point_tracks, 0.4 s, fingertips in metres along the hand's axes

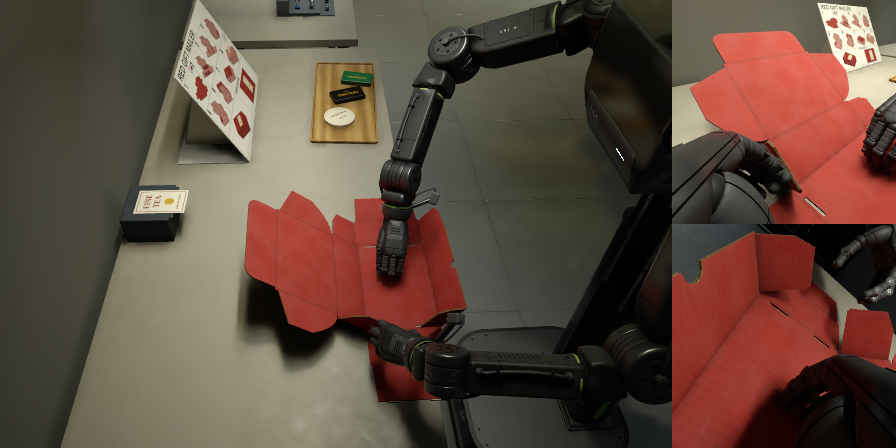R 135 88 1271, 0 63 78, -14 77 -62, 60, tips 13 3 105, 18 76 105, 3 75 105, -10 76 102, -23 77 91. L 123 203 1068, 23 9 97, 94 26 -24, 50, tips 13 -8 104, 18 -70 105, 3 -71 105, -10 -71 102, -24 -73 92. Base. Camera 991, 1 -70 -72
0: (400.1, 229.2, 1.177)
1: (396.8, 248.1, 1.296)
2: (393.9, 277.4, 1.246)
3 thumb: (0.013, 0.003, 0.105)
4 index: (0.018, 0.076, 0.105)
5 middle: (0.003, 0.075, 0.105)
6 ring: (-0.010, 0.076, 0.102)
7 little: (-0.023, 0.077, 0.091)
10: (392.1, 338.2, 0.951)
11: (418.6, 337.1, 1.059)
12: (382.6, 325.7, 1.076)
13 thumb: (0.013, -0.008, 0.104)
14 index: (0.018, -0.070, 0.105)
15 middle: (0.003, -0.071, 0.105)
16 ring: (-0.010, -0.071, 0.102)
17 little: (-0.024, -0.073, 0.092)
base: (0.000, 0.000, 0.000)

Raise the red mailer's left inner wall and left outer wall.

0: (399.2, 233.3, 1.184)
1: (396.7, 248.6, 1.306)
2: (393.5, 281.4, 1.253)
4 index: (0.018, 0.074, 0.106)
5 middle: (0.001, 0.093, 0.105)
7 little: (-0.023, 0.078, 0.091)
10: (418.6, 356.4, 0.941)
11: (438.3, 347.0, 1.056)
12: (395.4, 339.1, 1.065)
13 thumb: (0.013, -0.003, 0.104)
14 index: (0.018, -0.075, 0.105)
15 middle: (0.003, -0.075, 0.105)
16 ring: (-0.010, -0.076, 0.102)
17 little: (-0.024, -0.077, 0.091)
